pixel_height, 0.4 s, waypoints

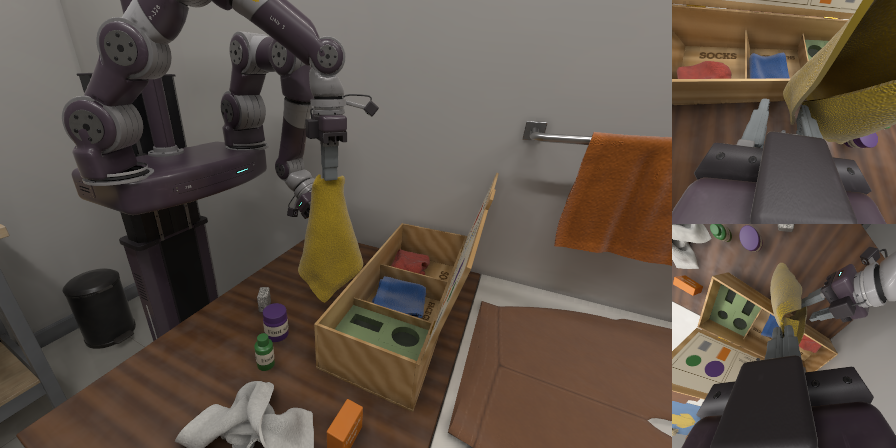R -14 182 674, 1 100 0, -29 0 96, 4. L 3 354 747, 59 62 -51, -66 0 -75, 42. Base. Camera 532, 0 41 91, 100 1 0

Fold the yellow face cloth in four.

R329173350500500500497 L337230178 B500500500
